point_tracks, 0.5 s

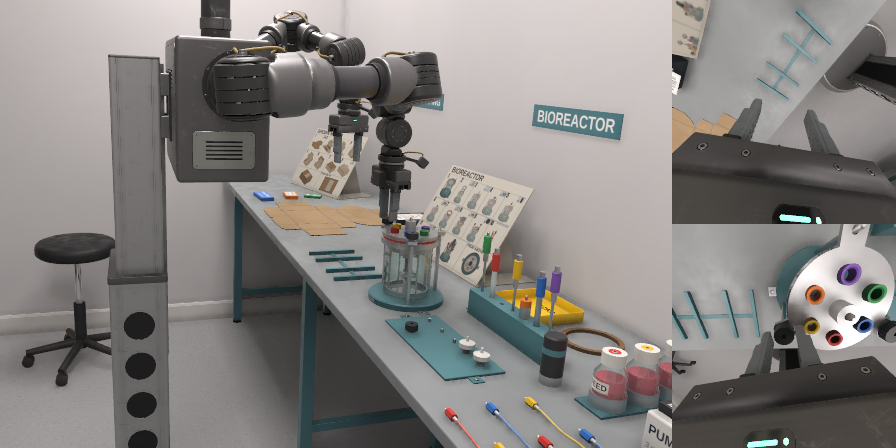R 132 -23 1602, -4 97 24, 50 23 -84, 32. L 31 -187 1792, -5 97 24, -76 12 -64, 60. Base. Camera 552, 5 -97 -24
0: (390.4, 166.6, 1.573)
1: (381.6, 211.5, 1.624)
2: (393.2, 216.0, 1.581)
10: (348.2, 113.9, 1.763)
11: (335.3, 157.6, 1.766)
12: (356.5, 156.1, 1.817)
base: (0.000, 0.000, 0.000)

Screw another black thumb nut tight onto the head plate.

0: (390.3, 166.9, 1.573)
1: (377.0, 213.1, 1.605)
2: (397.4, 214.8, 1.598)
10: (348.3, 113.9, 1.763)
11: (335.3, 157.6, 1.766)
12: (356.6, 156.1, 1.817)
